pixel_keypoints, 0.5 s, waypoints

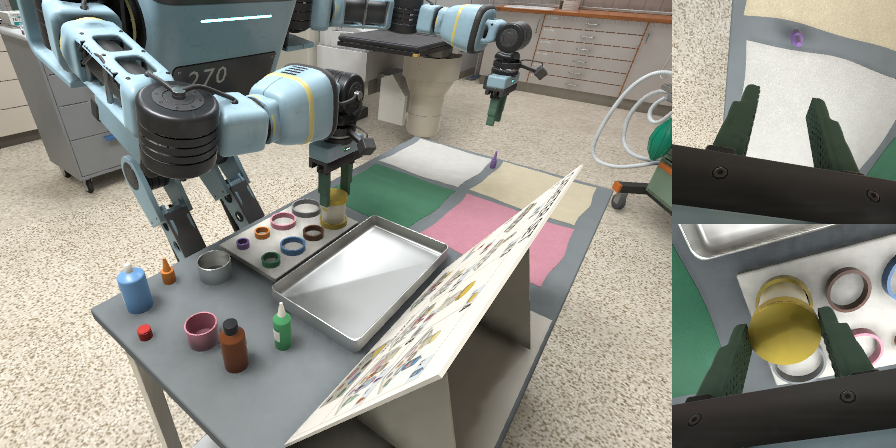R -2 -60 815, -3 84 53, -63 40 -67, 55. L 440 -292 1100, -2 84 54, -63 41 -67, 40. Base. Camera 472, 3 -84 -54

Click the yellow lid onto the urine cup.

R500381509507454504489471513 B500500500
